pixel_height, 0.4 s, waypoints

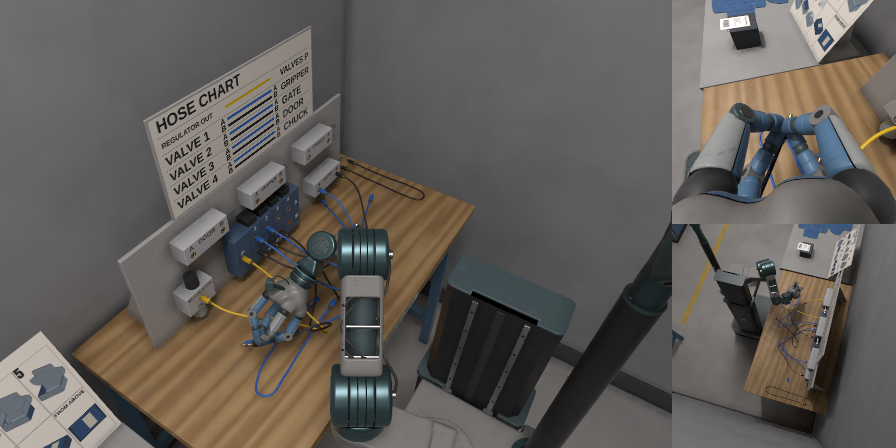R -166 996 667, -58 62 -53, -15 55 82, 10, tips 0 -11 152, 6 0 149, 0 18 157, -9 0 152. Base. Camera 1146, 1 69 73, 100 -1 0

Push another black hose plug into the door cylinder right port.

R273363114498465501490t500513492i483500488m500467476r523500483 B500500500
